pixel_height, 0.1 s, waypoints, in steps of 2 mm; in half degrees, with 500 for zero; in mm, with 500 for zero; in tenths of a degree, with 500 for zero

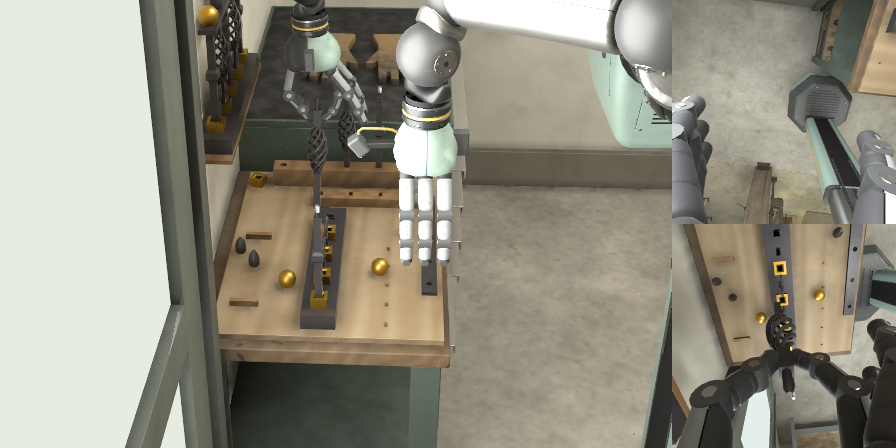R -40 833 1717, 5 100 -1, 100 -5 -7, 5, tips 0 -11 144, 23 77 145, 0 11 146, -23 80 145. L 106 757 1237, 0 100 0, 3 0 100, 126, tips 0 76 145, 23 -74 147, 0 -74 147, -23 -74 147. Base. Camera 2025, 0 52 85, 100 1 0

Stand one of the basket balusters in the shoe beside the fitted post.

R314119596499499498495t500524487i500500500m500464477r500500500 L421221634500500500500 B500500500
